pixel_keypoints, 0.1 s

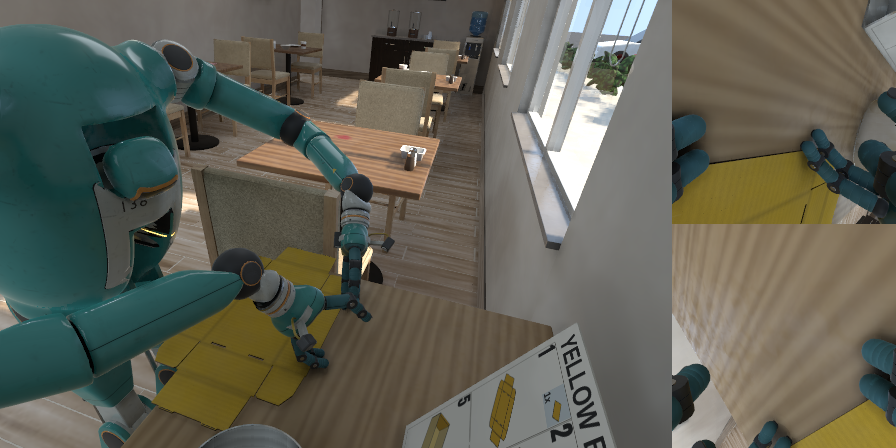R 10 194 686, 63 54 57, -71 70 12, 91, tips 0 -54 145, 12 54 146, -12 54 146. L 31 144 775, -6 93 -37, 3 -37 -93, 91, tips 0 54 145, 12 -54 146, -12 -54 147. Base. Camera 553, 6 -87 -48

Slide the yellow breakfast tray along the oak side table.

R443624497513633504466699500t500500500i500502500m500502500 L509524497499600493502617500t500500501i500499500m500499500 B500500500
